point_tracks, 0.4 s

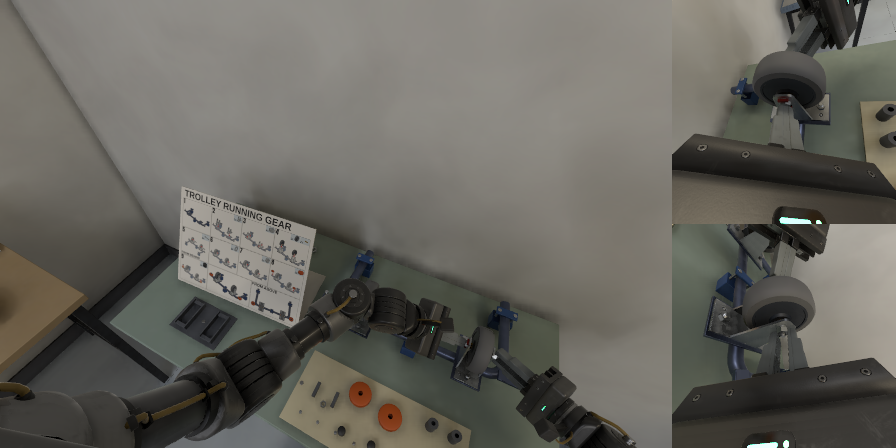R 356 289 663, -49 -48 72, 14 -87 -48, 12. L 274 261 689, 83 42 37, -38 91 -18, 0. Base. Camera 816, 0 -69 -73
0: (556.4, 408.3, 0.576)
1: (497.0, 362.0, 0.670)
2: (502.9, 352.3, 0.655)
10: (418.5, 323.1, 0.644)
11: (455.9, 343.7, 0.687)
12: (458.7, 335.0, 0.691)
base: (0.000, 0.000, 0.000)

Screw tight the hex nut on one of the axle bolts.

0: (567.0, 386.4, 0.568)
1: (498.7, 361.9, 0.661)
2: (501.4, 352.7, 0.664)
10: (419.5, 323.4, 0.644)
11: (457.0, 344.1, 0.686)
12: (459.8, 335.4, 0.690)
